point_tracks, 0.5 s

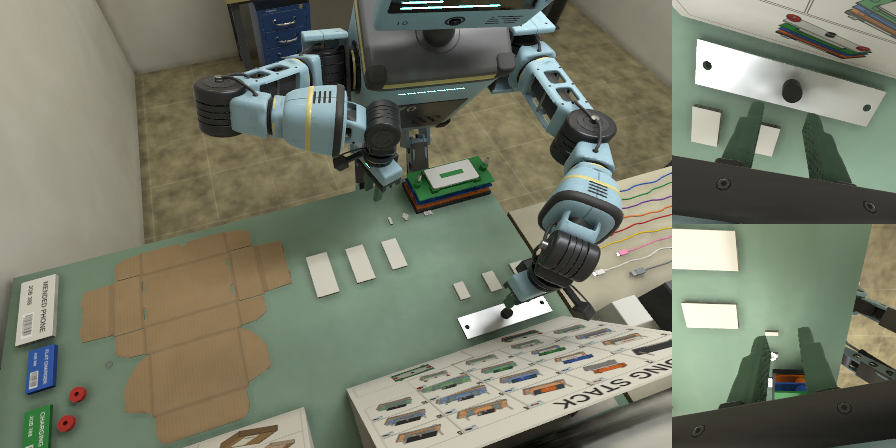R 88 -78 906, 0 52 85, -54 -72 44, 26. L 390 161 826, 0 52 85, -94 29 -17, 36. Base. Camera 867, 0 -52 -85
0: (377.0, 155.5, 0.804)
1: (378.2, 196.7, 0.896)
2: (366.8, 183.3, 0.916)
10: (543.1, 275.8, 0.723)
11: (506.0, 302.7, 0.821)
12: (528.6, 294.2, 0.831)
base: (0.000, 0.000, 0.000)

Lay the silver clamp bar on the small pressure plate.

0: (377.2, 155.5, 0.804)
1: (378.3, 196.7, 0.896)
2: (366.9, 183.3, 0.917)
10: (540.7, 283.2, 0.728)
11: (503.8, 308.7, 0.826)
12: (526.7, 301.0, 0.835)
